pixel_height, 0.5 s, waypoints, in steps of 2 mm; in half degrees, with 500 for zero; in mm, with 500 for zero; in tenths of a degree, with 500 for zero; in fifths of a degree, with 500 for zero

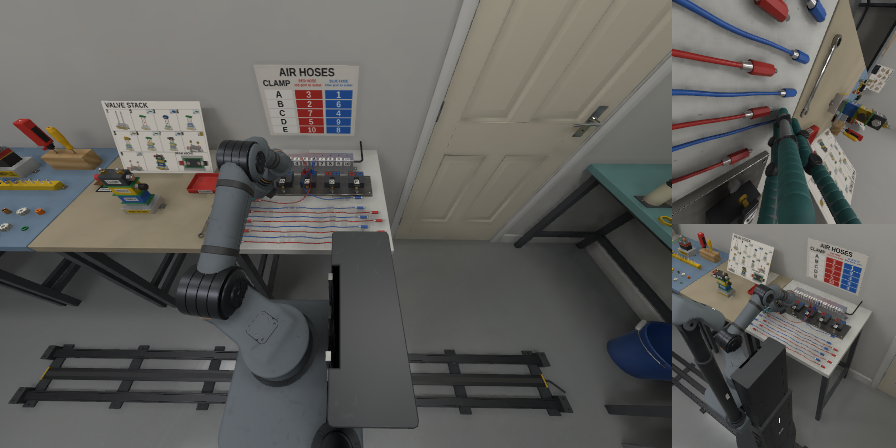R -404 673 623, -71 71 0, -36 -36 -86, 15. Base. Head -89 52. Camera 1542, 0 79 62, 100 0 0

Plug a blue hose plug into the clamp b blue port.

R235191471519481481485 B500500500 E501500
